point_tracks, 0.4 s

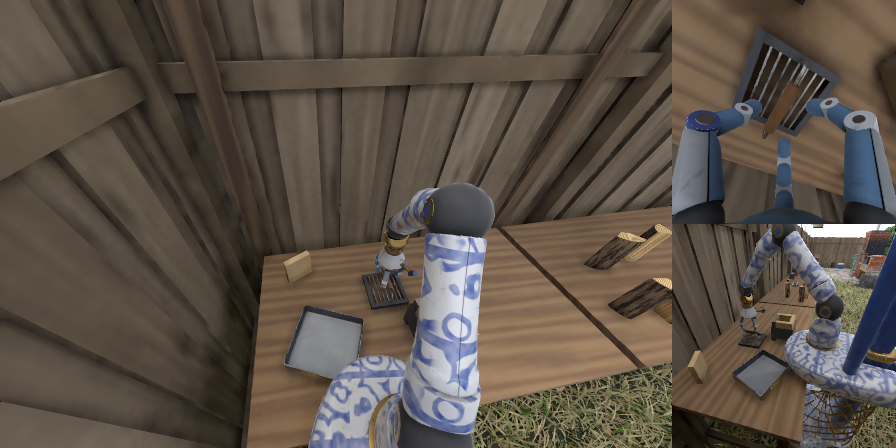R 191 194 840, 1 74 67, -99 9 -8, 58, tips 0 -37 146, 32 18 146, -32 18 147. Base. Camera 813, 0 -74 -67
0: (391.0, 254.1, 0.759)
1: (396.1, 273.6, 0.843)
2: (375.8, 275.9, 0.837)
3: (0.000, -0.037, 0.146)
4: (0.032, 0.018, 0.146)
5: (-0.032, 0.018, 0.147)
base: (0.000, 0.000, 0.000)

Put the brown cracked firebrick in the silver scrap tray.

0: (393.8, 245.3, 0.727)
1: (399.1, 269.1, 0.803)
2: (377.2, 266.3, 0.813)
4: (0.033, 0.018, 0.146)
5: (-0.032, 0.019, 0.147)
